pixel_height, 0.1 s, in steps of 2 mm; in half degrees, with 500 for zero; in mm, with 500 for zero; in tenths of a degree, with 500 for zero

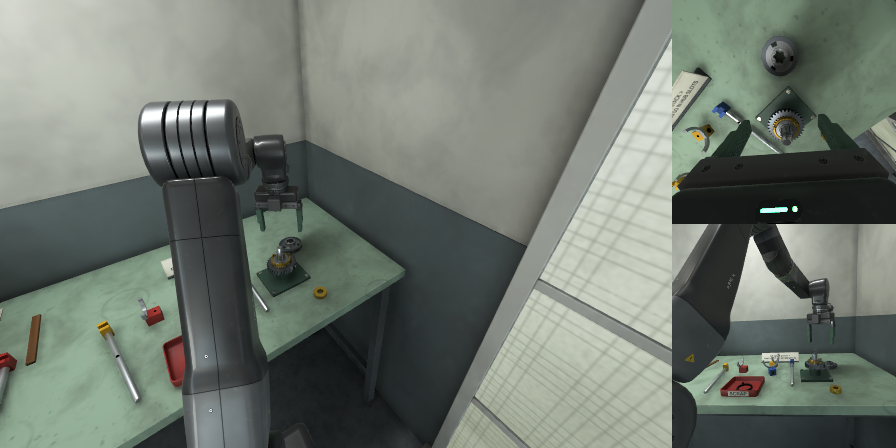R -157 471 680, 0 100 -1, 100 0 -3, 96. Base. Camera 1469, 0 56 83, 100 0 0

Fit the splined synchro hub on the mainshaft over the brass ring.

R283218497500500500500 B500500500
